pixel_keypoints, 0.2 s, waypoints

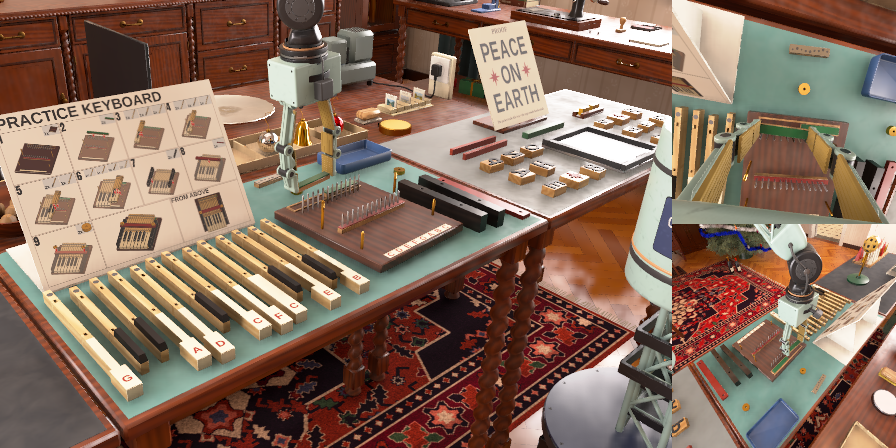R -52 -106 1375, 3 86 50, 71 -37 60, 92. Base. Camera 624, 3 -89 -45

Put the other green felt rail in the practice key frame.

R470349503453443503490420500 B500500500
